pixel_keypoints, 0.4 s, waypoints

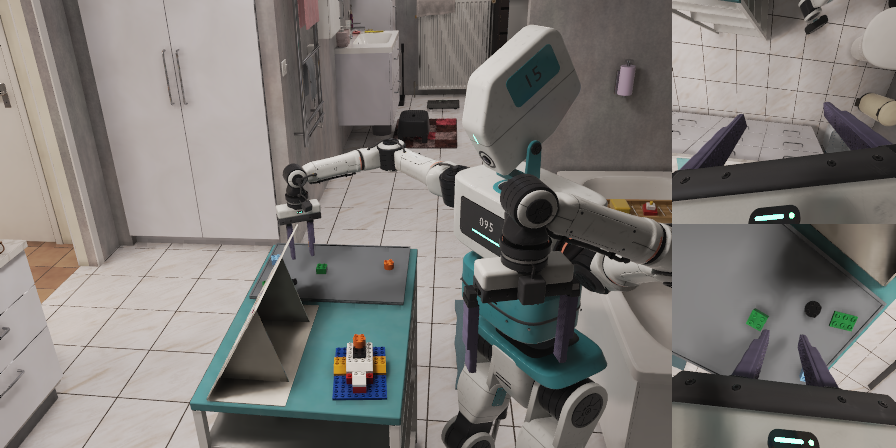R -104 90 1968, 6 89 45, -96 17 -21, 48. L 273 202 961, 6 90 44, 99 -10 7, 128. Base. Camera 1016, -6 -90 -44

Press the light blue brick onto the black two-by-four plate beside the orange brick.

R435487539449534539428539541 L683596500 B500500500
